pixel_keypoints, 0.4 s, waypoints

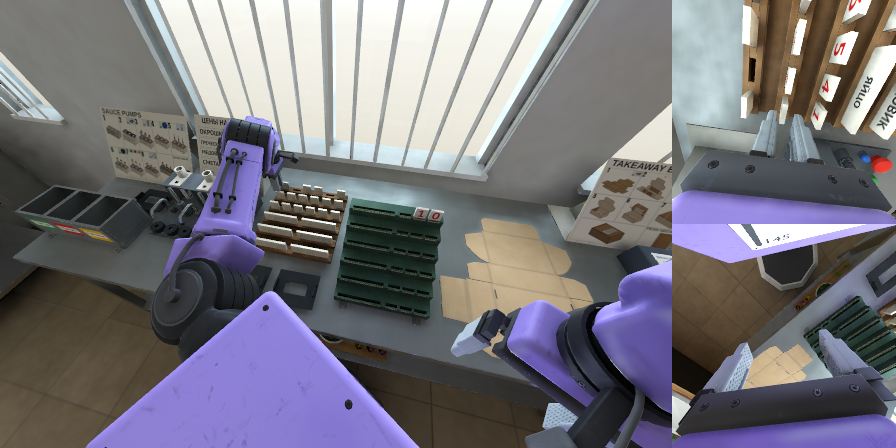R 197 178 259, 0 63 78, -73 -53 43, 94. L -234 -154 904, 0 63 78, -22 76 -61, 22. Base. Head 43 51. Camera 695, 0 -63 -78

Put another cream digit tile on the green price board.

R763705500 L437417537442457533445447532 B500500500
